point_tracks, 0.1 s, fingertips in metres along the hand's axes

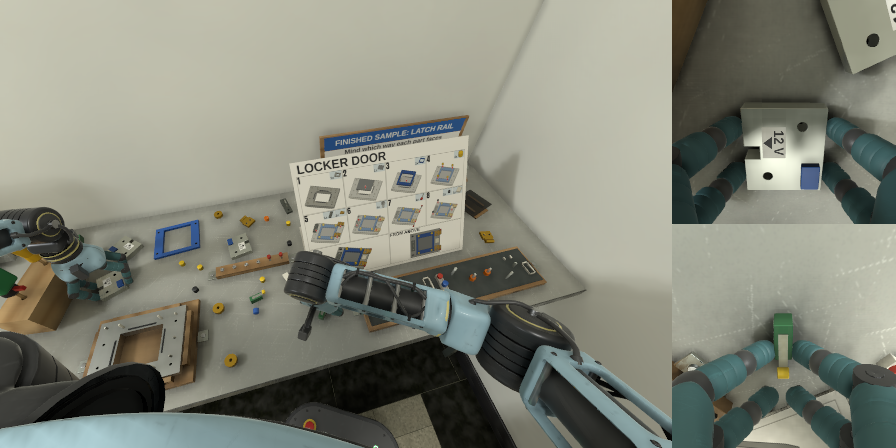R -22 177 611, 8 42 90, -95 -25 20, 10, tips 19 -13 131, 19 13 132, -19 9 131, -19 -12 131. L -555 144 647, 0 63 77, 78 -48 40, 54, tips 18 36 131, 19 -35 131, -19 -35 131, -19 35 131. Base. Camera 609, 0 -63 -77
0: (318.0, 289.2, 0.503)
1: (331.3, 301.2, 0.608)
2: (319.3, 297.2, 0.614)
3 thumb: (0.019, -0.013, 0.131)
4 index: (0.019, 0.013, 0.132)
5 middle: (-0.019, 0.009, 0.131)
6 ring: (-0.019, -0.012, 0.131)
10: (71.5, 255.2, 0.554)
11: (125.7, 273.1, 0.662)
12: (91.7, 290.4, 0.632)
13 thumb: (0.018, 0.036, 0.131)
14 index: (0.019, -0.035, 0.131)
15 middle: (-0.019, -0.035, 0.131)
16 ring: (-0.019, 0.035, 0.131)
base: (0.000, 0.000, 0.000)

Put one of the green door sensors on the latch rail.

0: (318.1, 289.2, 0.503)
1: (331.4, 301.2, 0.608)
2: (319.4, 297.2, 0.615)
3 thumb: (0.019, -0.014, 0.131)
4 index: (0.019, 0.012, 0.131)
5 middle: (-0.019, 0.004, 0.131)
6 ring: (-0.019, -0.008, 0.131)
10: (70.0, 254.4, 0.552)
11: (120.6, 274.7, 0.656)
12: (95.0, 287.6, 0.633)
13 thumb: (0.018, 0.018, 0.127)
14 index: (0.019, -0.012, 0.125)
15 middle: (-0.019, -0.011, 0.125)
16 ring: (-0.019, 0.011, 0.126)
